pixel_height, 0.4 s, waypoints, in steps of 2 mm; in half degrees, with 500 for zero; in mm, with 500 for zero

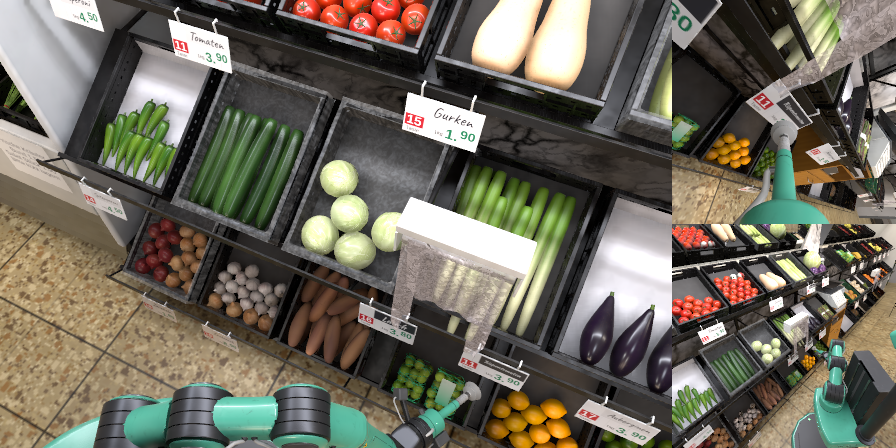R 283 1253 403, 75 32 58, 48 -86 -15, 40. Camera 2028, -2 82 57, 100 2 0

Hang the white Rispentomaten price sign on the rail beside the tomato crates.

R478391387504501497500
